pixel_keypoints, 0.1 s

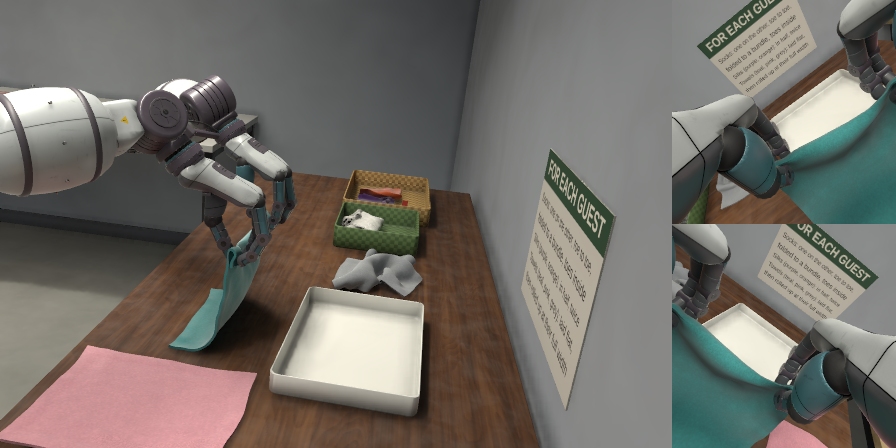R -165 48 1062, 0 95 32, 100 2 -6, 2, tips 22 47 151, 29 69 154, 6 69 153. L -138 -8 1231, 0 95 32, -97 -7 23, 2, tips 22 -47 152, 29 -70 154, 6 -69 154. Base. Camera 1402, 9 -94 -33

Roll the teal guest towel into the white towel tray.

R406418490406522490416521490t500506498i500494498m500498499 L433384491433475491442475492t501492498i500508497m500503499 B500500500
